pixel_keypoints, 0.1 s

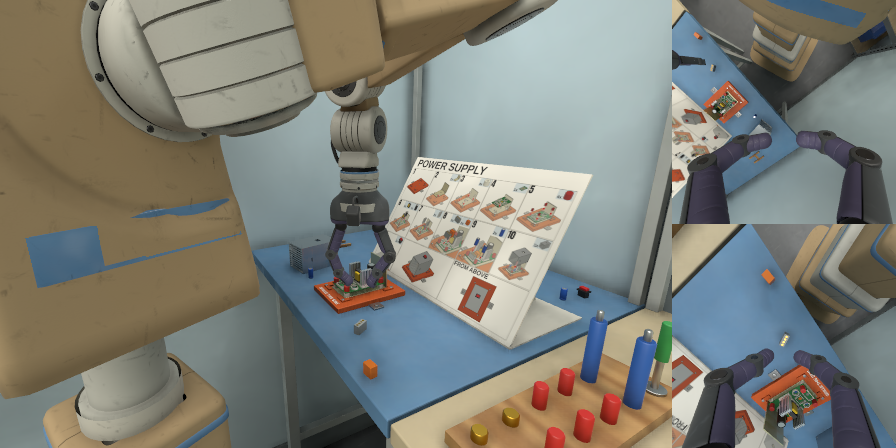R 39 89 583, 2 97 26, -98 -4 21, 22, tips 0 -20 146, 0 19 146. L -223 -208 664, 2 96 27, -98 -2 18, 25, tips 0 21 130, 0 -20 130. Base. Camera 350, -3 -96 -27

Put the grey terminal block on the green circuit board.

R522500528535606517510597541t500500500i500500500 L373228500371334499391332501t500501500i500500500
